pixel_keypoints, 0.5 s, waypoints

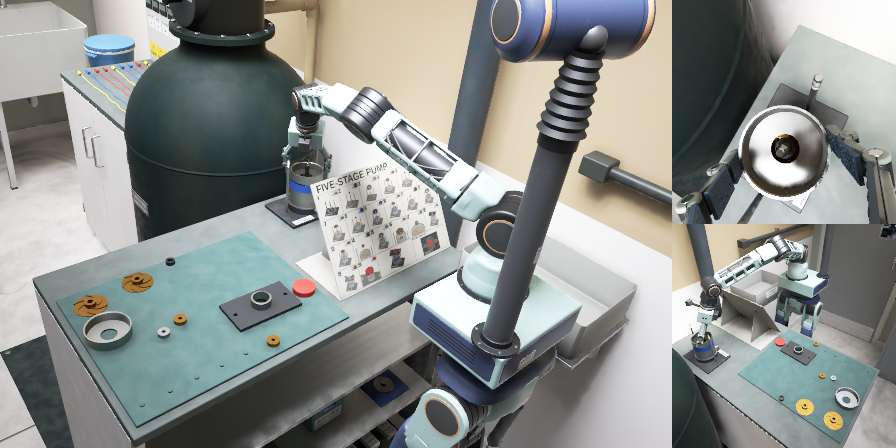R -86 -160 1760, -4 59 80, 99 13 -5, 99. Base. Camera 974, 8 -83 -55

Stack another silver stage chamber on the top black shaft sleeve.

R470378501453416501488423501 B500500500
